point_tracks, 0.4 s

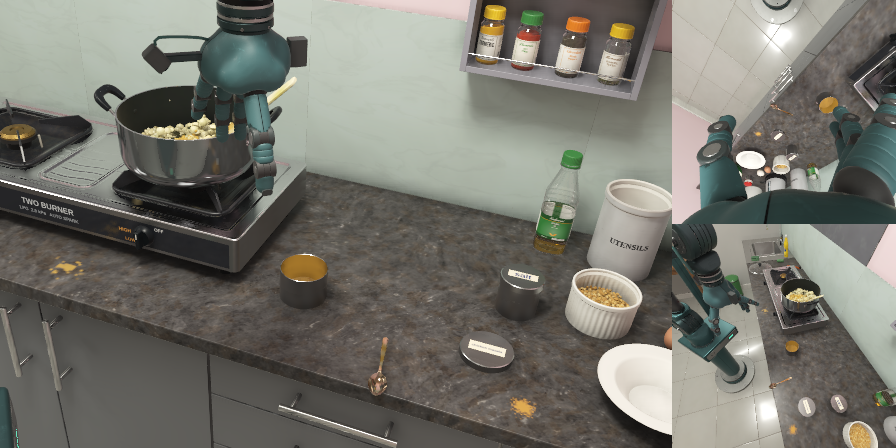R -105 -85 799, -6 85 53, -38 -51 77, 121, tips 0 -71 145, 35 103 129, 12 68 147, -12 68 147, -35 103 129. Camera 749, 6 -85 -53
0: (244.8, 49.6, 0.736)
1: (263.8, 177.4, 0.745)
2: (229.7, 126.4, 0.854)
3: (0.000, -0.071, 0.145)
4: (0.035, 0.103, 0.129)
5: (0.012, 0.068, 0.147)
6: (-0.012, 0.068, 0.147)
7: (-0.035, 0.103, 0.129)

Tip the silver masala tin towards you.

0: (277.6, 80.7, 0.808)
1: (277.0, 192.7, 0.823)
2: (275.0, 151.0, 0.919)
3: (0.000, -0.060, 0.146)
4: (0.035, 0.100, 0.131)
5: (0.012, 0.056, 0.148)
6: (-0.012, 0.056, 0.148)
7: (-0.035, 0.100, 0.131)
